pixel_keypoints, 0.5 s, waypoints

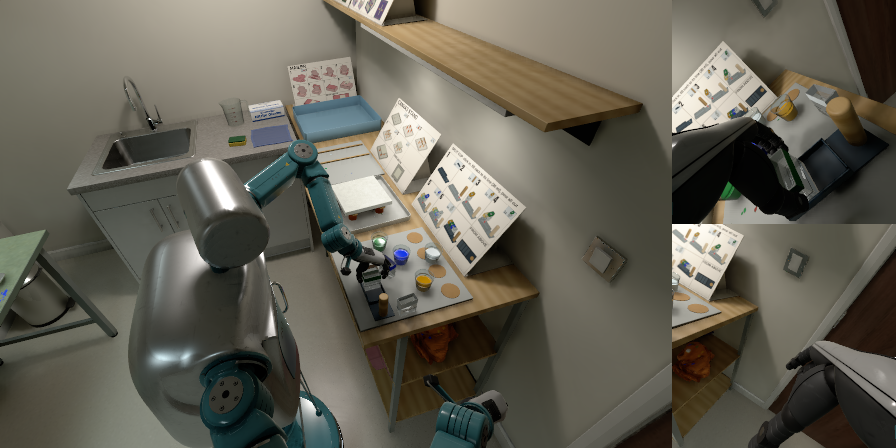R 295 400 736, -2 55 84, 96 -24 17, 71, tips 15 -12 123, 16 105 124, 6 43 74. L 118 172 1101, 6 75 66, -96 22 -16, 62, tips 13 -7 124, 21 -84 125, 3 -84 125. Base. Camera 1832, -6 -75 -66

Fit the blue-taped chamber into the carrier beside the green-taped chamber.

R657765500617783501652765500t500500500i500499500m500500500 L536531485522576486549566487t502501500i500497500m501498500 B500500500
